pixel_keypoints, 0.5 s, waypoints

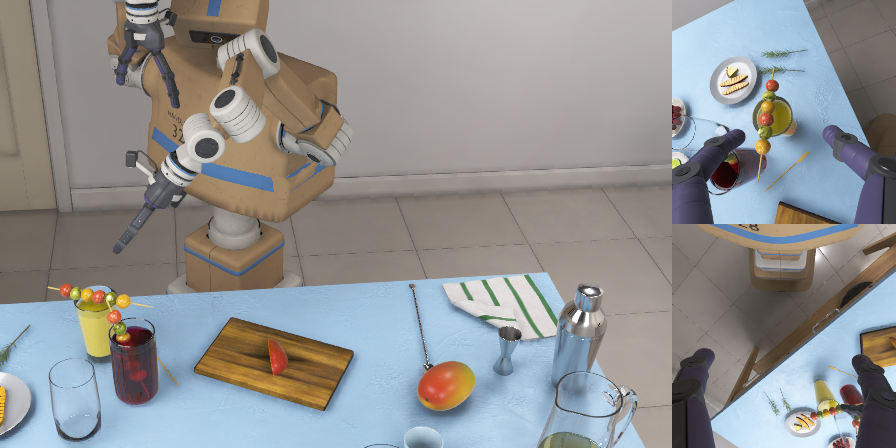R -368 -262 1886, -5 83 56, 81 36 -46, 126, tips 0 -74 146, 0 74 147. L -370 22 1711, -62 71 32, 7 -36 93, 73, tips 0 45 146, 0 -45 147. Camera 1233, 5 -83 -56

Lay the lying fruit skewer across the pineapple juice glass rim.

done
